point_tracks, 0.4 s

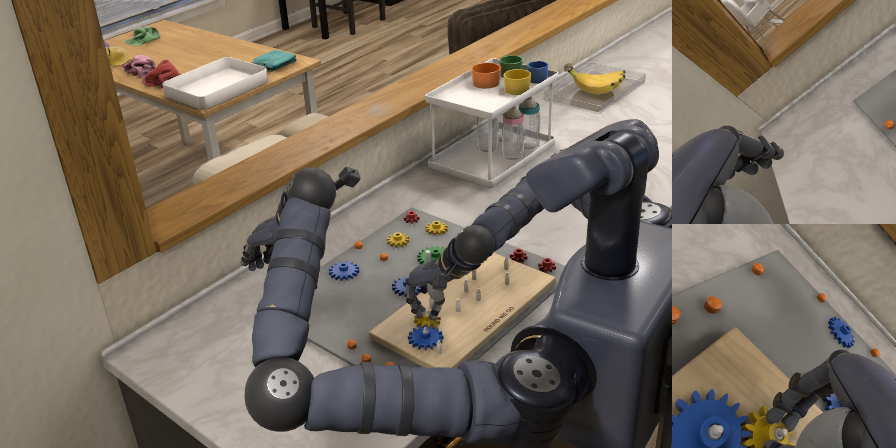R 185 181 1700, 10 83 55, -81 -25 52, 12, tips 15 32 125, 23 58 125, 6 60 126, -11 43 55, -22 42 51. L -82 79 1406, 9 85 52, 72 31 -63, 96, tips 15 12 123, 21 -106 124, 4 -106 125, -13 -107 122, -28 -104 102. Base. Camera 1109, -10 -85 -52
0: (422.9, 264.3, 1.633)
1: (432.1, 313.5, 1.692)
2: (418.6, 308.7, 1.708)
3: (0.015, 0.032, 0.125)
4: (0.023, 0.058, 0.125)
5: (0.006, 0.060, 0.126)
6: (-0.011, 0.043, 0.055)
7: (-0.022, 0.042, 0.051)
10: (277.1, 208.9, 1.343)
11: (310.3, 281.6, 1.369)
12: (263.7, 258.1, 1.442)
13: (0.015, 0.012, 0.123)
14: (0.021, -0.106, 0.124)
15: (0.004, -0.106, 0.125)
16: (-0.013, -0.107, 0.122)
17: (-0.028, -0.104, 0.102)
base: (0.000, 0.000, 0.000)

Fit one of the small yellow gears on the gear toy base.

0: (422.7, 264.4, 1.634)
1: (431.8, 313.6, 1.692)
2: (418.6, 308.9, 1.708)
3: (0.015, 0.031, 0.125)
4: (0.024, 0.059, 0.125)
5: (0.006, 0.061, 0.126)
6: (-0.011, 0.044, 0.055)
10: (277.0, 208.9, 1.343)
11: (310.2, 281.6, 1.370)
12: (263.6, 258.1, 1.442)
